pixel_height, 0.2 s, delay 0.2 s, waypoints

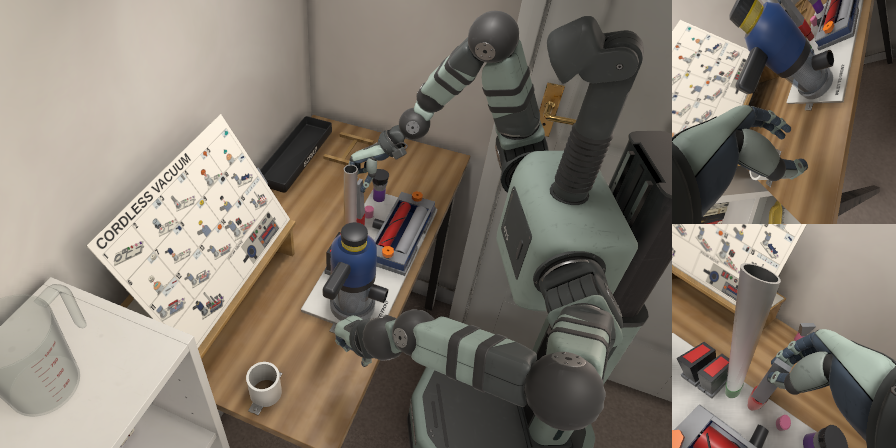R 49 916 1027, -17 91 -38, -93 -2 38, 6, tips 12 28 105, 19 47 105, 4 47 106, -8 36 47. L 35 950 596, 1 100 -1, 52 -1 -86, 42, tips 12 -12 104, 19 -66 105, 5 -66 105, -9 -34 56. Base. Camera 1092, 0 71 70, 100 0 0

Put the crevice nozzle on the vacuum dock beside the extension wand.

R357189165499501499494t501516494i499492498m500491496r500499501 L356350142500501500501t500500500i500499500m500501500r500500499 B500500500
